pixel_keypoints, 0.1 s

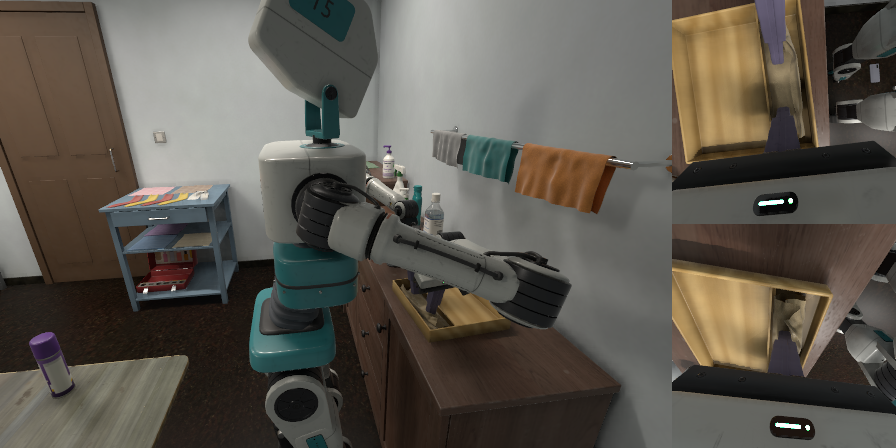R 274 247 915, 2 76 65, -98 15 -15, 0. L 254 211 1015, 11 99 1, -98 11 -18, 0. Base. Camera 588, -2 -94 -35

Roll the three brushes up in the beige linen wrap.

R603587502598625502592627502 L575541500576597500582596500
